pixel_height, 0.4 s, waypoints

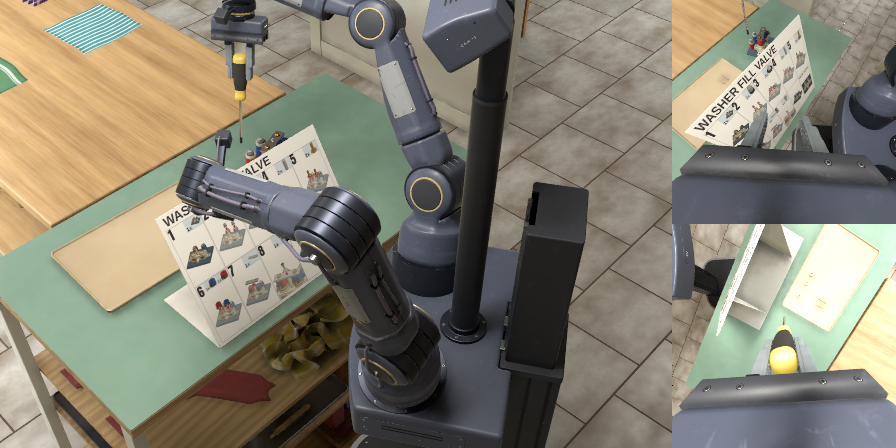R -227 1013 1563, -6 97 -24, -98 -1 22, 29. L -193 1043 1187, 17 74 65, 97 0 -26, 46. Base. Camera 1383, -2 68 73, 100 2 0

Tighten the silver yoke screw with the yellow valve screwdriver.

R256071317519450504471 L243199340500500500500 B500500500
